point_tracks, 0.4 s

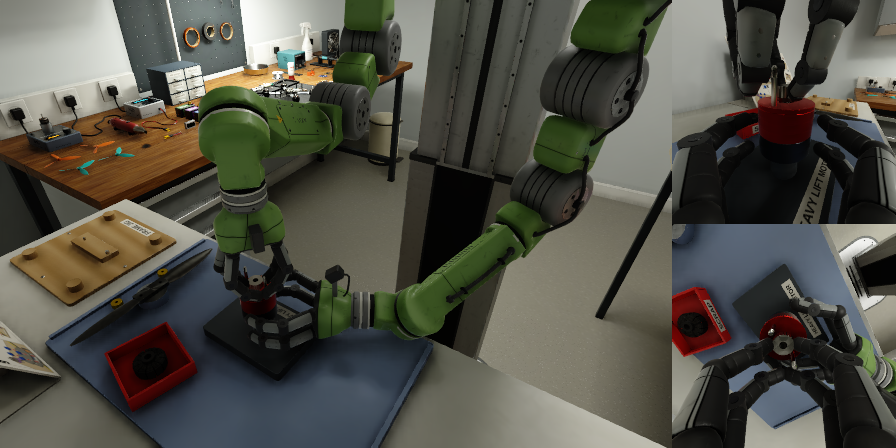R -118 96 602, 0 83 56, 91 -23 34, 18, tips 18 -17 146, 18 17 146, -18 6 142, -18 -5 142. L -123 136 648, -100 -3 4, 5 -56 83, 72, tips 19 44 146, 18 -44 146, -18 -43 147, -18 44 146. Base. Camera 549, 0 -83 -56
0: (247.6, 220.2, 0.535)
1: (245.3, 289.1, 0.596)
2: (269.8, 282.0, 0.609)
3: (0.018, -0.017, 0.146)
4: (0.018, 0.017, 0.146)
5: (-0.018, 0.006, 0.142)
6: (-0.018, -0.005, 0.142)
10: (332.9, 308.2, 0.643)
11: (265.7, 286.3, 0.686)
12: (254.0, 327.3, 0.610)
13: (0.019, 0.044, 0.146)
14: (0.018, -0.044, 0.146)
15: (-0.018, -0.043, 0.147)
16: (-0.018, 0.044, 0.146)
base: (0.000, 0.000, 0.000)

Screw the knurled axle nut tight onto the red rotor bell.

0: (235.9, 219.7, 0.536)
1: (241.3, 282.1, 0.609)
2: (252.7, 287.6, 0.599)
3: (0.018, -0.002, 0.140)
4: (0.018, -0.007, 0.136)
5: (-0.018, -0.004, 0.137)
6: (-0.018, 0.005, 0.137)
10: (332.9, 308.0, 0.643)
11: (265.8, 285.9, 0.687)
12: (254.0, 327.2, 0.610)
14: (0.018, -0.045, 0.146)
15: (-0.018, -0.044, 0.147)
16: (-0.018, 0.045, 0.146)
